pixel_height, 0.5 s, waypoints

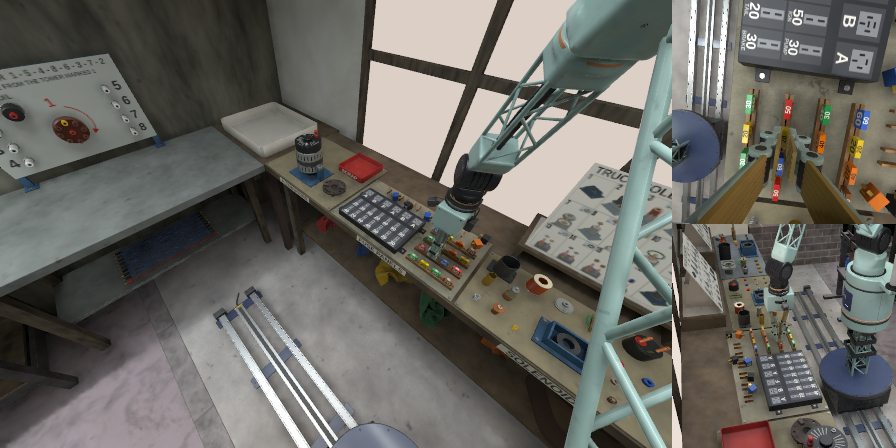R 351 681 479, 0 100 0, 72 0 70, 7. Base. Camera 711, 0 74 67, 100 0 0

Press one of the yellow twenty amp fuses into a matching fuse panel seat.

R436247052500500500493 B500500500
